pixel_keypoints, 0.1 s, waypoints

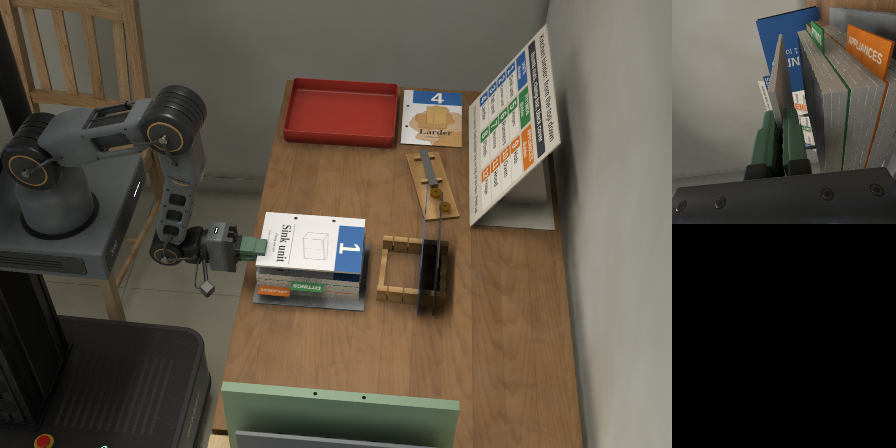R -153 52 1832, 100 7 -6, 0 69 73, 4. Base. Camera 1464, 0 -69 -73

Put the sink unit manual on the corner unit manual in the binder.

R367528503425531504425540501
